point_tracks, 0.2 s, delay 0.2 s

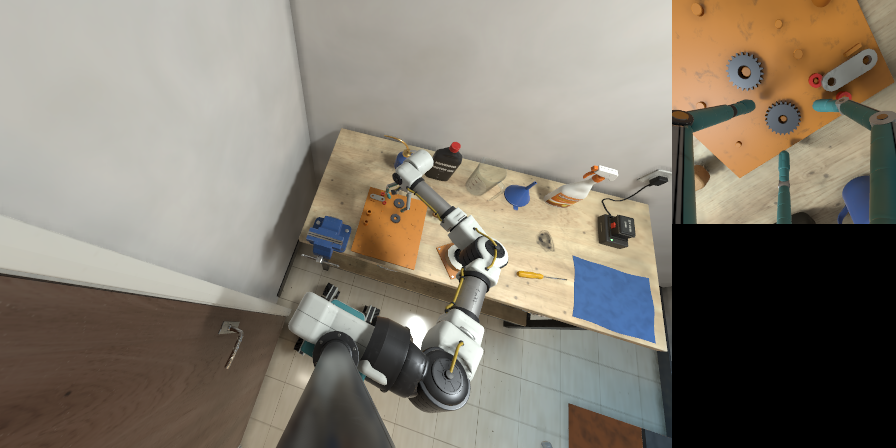R 290 -105 1172, 1 36 93, -11 -93 36, 82, tips 0 -47 199, 41 24 199, -41 24 199. Base. Camera 1096, 0 -36 -93
0: (405.5, 186.8, 1.060)
1: (401.2, 210.0, 1.153)
2: (396.8, 189.9, 1.190)
3: (0.000, -0.047, 0.199)
4: (0.041, 0.024, 0.199)
5: (-0.041, 0.024, 0.199)
base: (0.000, 0.000, 0.000)

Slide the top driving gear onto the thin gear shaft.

0: (404.9, 189.0, 1.075)
1: (400.5, 210.7, 1.170)
2: (396.6, 192.8, 1.203)
3: (0.000, -0.041, 0.200)
4: (0.037, 0.022, 0.199)
5: (-0.037, 0.021, 0.199)
